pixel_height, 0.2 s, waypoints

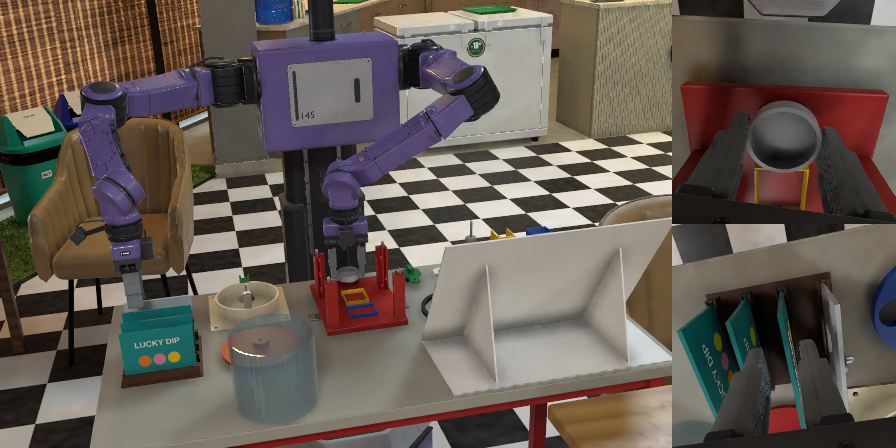R -415 638 1315, 1 100 -5, -19 5 98, 26. L -12 721 1575, 0 100 0, 100 0 5, 52. Base. Camera 770, -2 36 93, 100 5 0

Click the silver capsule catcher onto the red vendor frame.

R135297132 L347275037500500500490 B500500500
